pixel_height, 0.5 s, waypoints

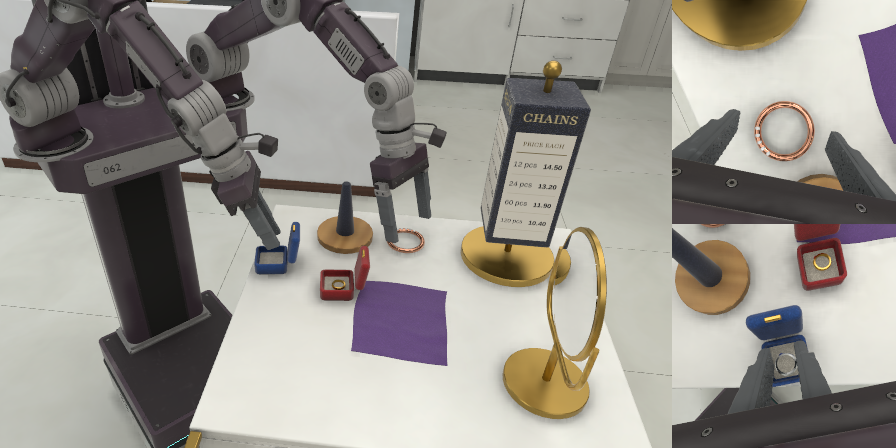R -105 591 787, 38 93 2, 5 0 -100, 25. L 148 616 864, 20 96 -18, -67 0 -74, 96. Camera 660, 1 58 81, 100 -2 0

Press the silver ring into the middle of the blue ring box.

R270234070500500500496 L408224042499500499501
